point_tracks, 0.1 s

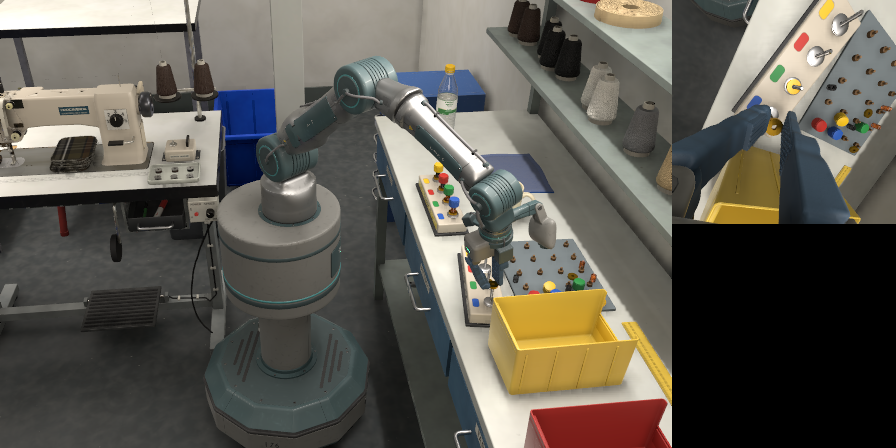R 339 115 1480, 16 68 71, 93 -35 13, 18. Camera 1025, 0 -83 -56
0: (494.2, 239.4, 1.395)
1: (486.0, 280.2, 1.478)
2: (502.0, 273.7, 1.483)

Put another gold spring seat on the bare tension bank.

0: (493.7, 240.4, 1.396)
1: (486.5, 280.7, 1.479)
2: (500.6, 275.0, 1.483)
